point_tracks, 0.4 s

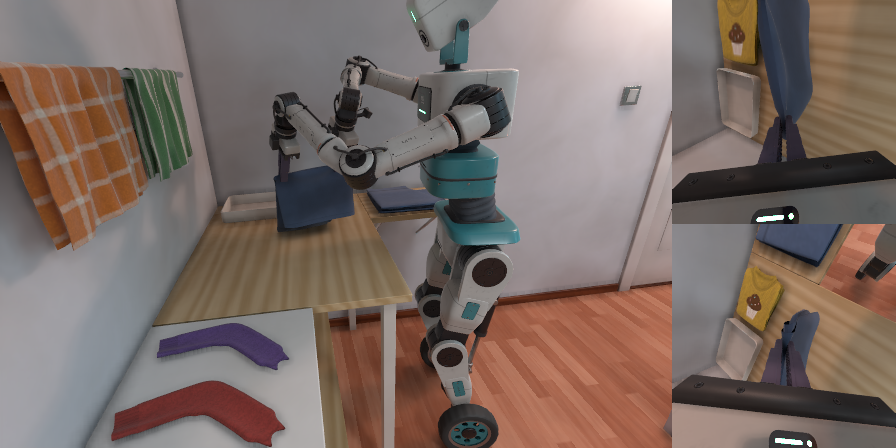R 1 -201 1225, -16 65 74, 42 73 -55, 9. L -174 -157 1147, -16 66 73, 41 72 -56, 8. Base. Camera 1322, -6 -92 -40
0: (341.0, 137.4, 1.135)
1: (333.6, 163.2, 1.233)
2: (337.0, 168.4, 1.217)
10: (284.0, 145.4, 1.059)
11: (283.4, 178.2, 1.139)
12: (280.7, 172.8, 1.155)
base: (0.000, 0.000, 0.000)

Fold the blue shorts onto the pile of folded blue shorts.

0: (340.9, 132.5, 1.137)
1: (331.1, 158.2, 1.233)
2: (334.5, 163.0, 1.220)
10: (285.9, 141.2, 1.051)
11: (282.9, 173.4, 1.134)
12: (279.8, 168.3, 1.146)
